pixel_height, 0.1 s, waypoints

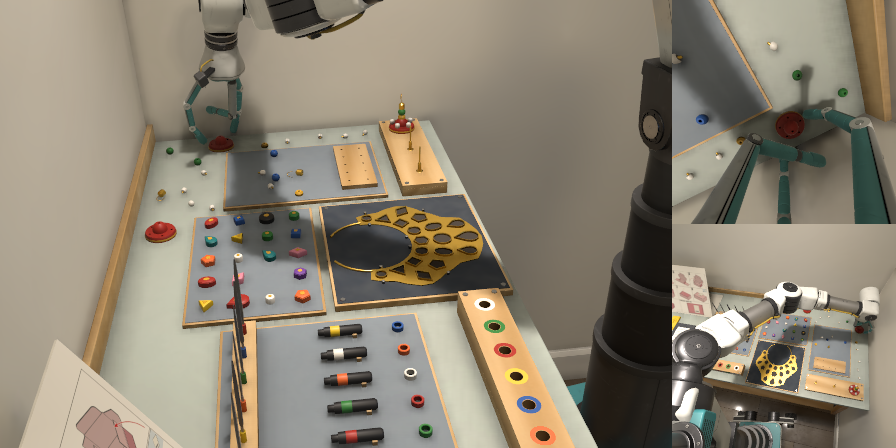R -249 632 1365, -11 99 13, -63 -17 76, 76, tips 0 53 155, 35 20 199, -34 20 199. Base. Camera 658, -2 53 85, 100 4 0

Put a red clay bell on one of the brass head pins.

R224145008500500500501t500500500i500500500m500500500 B500500500
